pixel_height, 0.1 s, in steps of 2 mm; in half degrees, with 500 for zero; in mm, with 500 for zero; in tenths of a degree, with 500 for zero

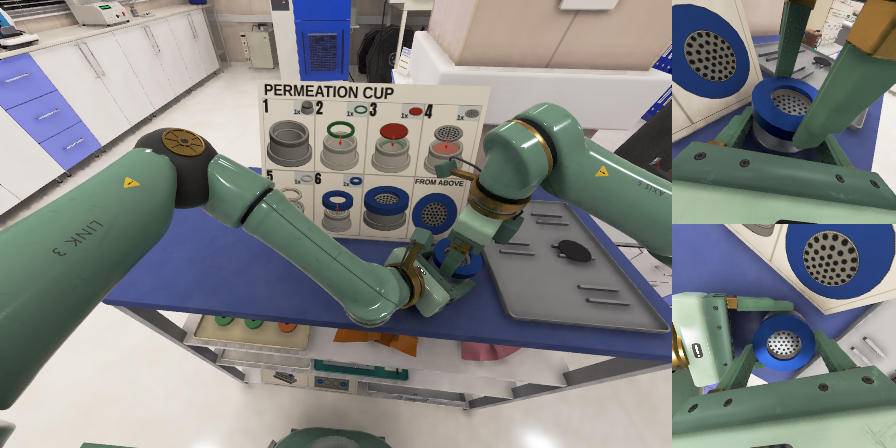R 220 349 247, 0 100 0, 69 0 73, 80. L 216 393 245, 81 37 45, 48 -1 -88, 78. Base. Camera 1308, 0 74 67, 100 0 0

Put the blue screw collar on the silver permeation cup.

R457252479499518501512 L447267458500500500491 B500500500
